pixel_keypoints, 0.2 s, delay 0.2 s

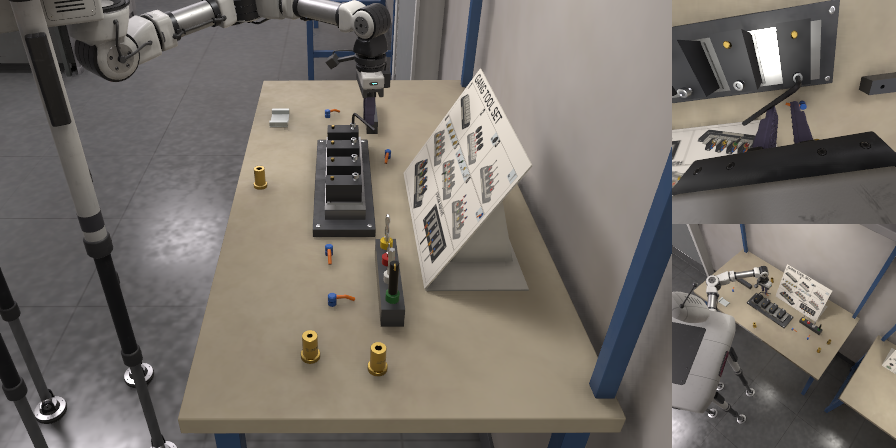R 77 -250 1433, 1 81 58, -10 -58 81, 19. Base. Camera 1610, 0 -82 -57

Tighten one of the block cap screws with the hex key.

R501265503502345500499332504 B500500500
